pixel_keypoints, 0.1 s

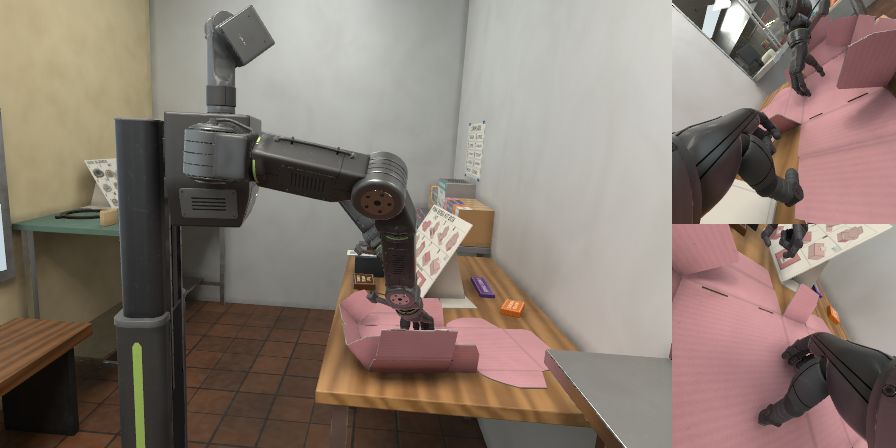R 186 294 1124, -3 98 20, 58 -15 80, 71, tips 11 -4 104, 18 80 106, 4 79 105, -11 81 102, -23 81 90. L 183 199 1361, 10 99 -4, -50 8 86, 29, tips 13 -11 90, 13 -68 91, 5 -37 62, -8 -34 56, -18 -33 50. Base. Camera 503, 4 -98 -19

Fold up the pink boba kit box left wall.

R576613500565691504581672498t502503501i500500500m499502501r500500500l500501499 L545550525542607528550610534t500500500m500500500r500500500l500500500 B500500500
